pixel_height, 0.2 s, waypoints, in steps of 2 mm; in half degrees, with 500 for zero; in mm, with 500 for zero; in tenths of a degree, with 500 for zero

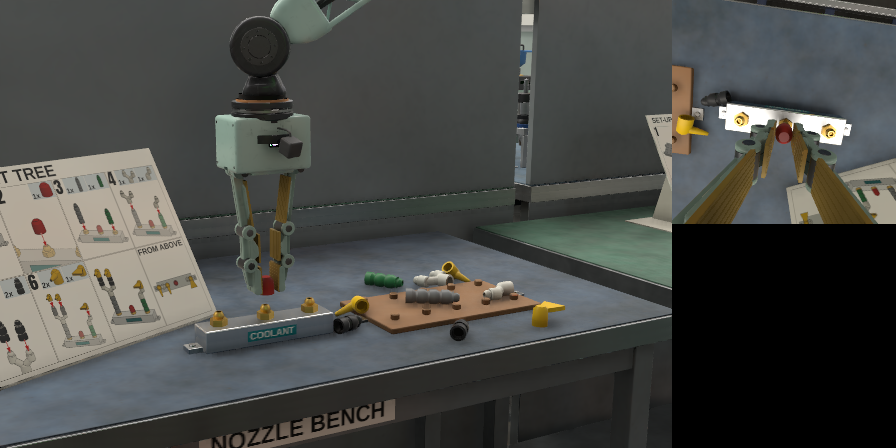R -103 364 1346, 1 100 0, -88 1 -48, 24. Base. Camera 1263, 0 21 98, 100 -1 0

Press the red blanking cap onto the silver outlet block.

R264276449500500502476 B500500500
